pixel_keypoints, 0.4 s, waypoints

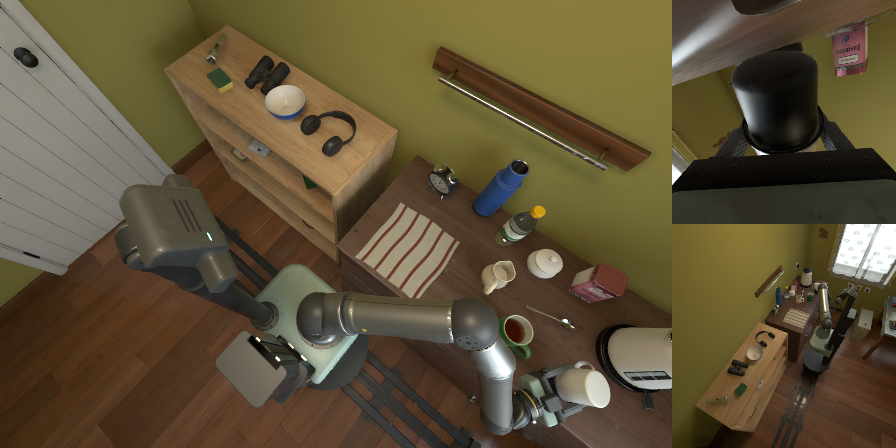R 614 411 809, 94 -33 6, -34 -92 18, 80. Base. Camera 1844, -2 -40 -92

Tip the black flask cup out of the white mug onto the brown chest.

R703766451758767443738710447 B500500500
